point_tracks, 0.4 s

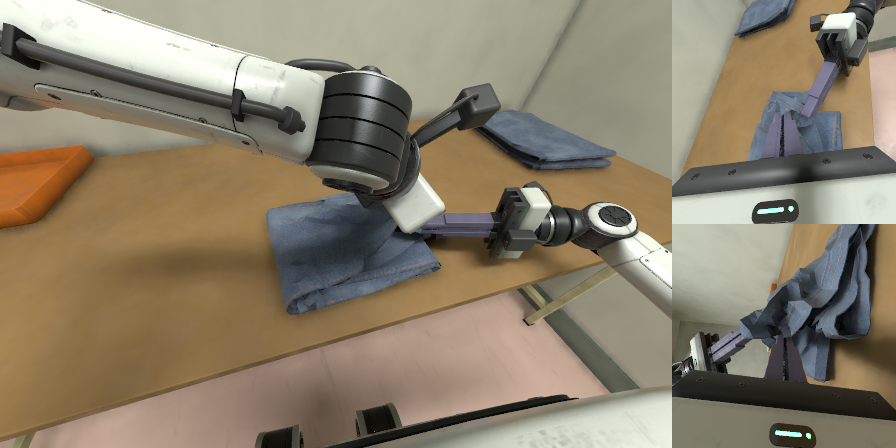R 167 1 422, -97 -1 25, 17 71 68, 3. L 125 -51 384, 43 3 90, 50 82 -26, 3. Base. Head -10 46. Camera 1186, 0 -69 -72
0: (496.9, 224.4, 0.392)
1: (424.3, 219.3, 0.414)
2: (423.1, 228.1, 0.430)
10: (394.7, 179.1, 0.276)
11: (411.8, 198.7, 0.381)
12: (404.0, 188.2, 0.387)
base: (0.000, 0.000, 0.000)
head: (-0.174, 0.803)

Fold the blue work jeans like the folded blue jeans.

0: (499.1, 223.9, 0.393)
1: (426.5, 219.4, 0.416)
2: (425.4, 227.0, 0.430)
10: (395.3, 181.4, 0.278)
11: (411.7, 199.5, 0.384)
12: (404.9, 190.3, 0.389)
base: (0.000, 0.000, 0.001)
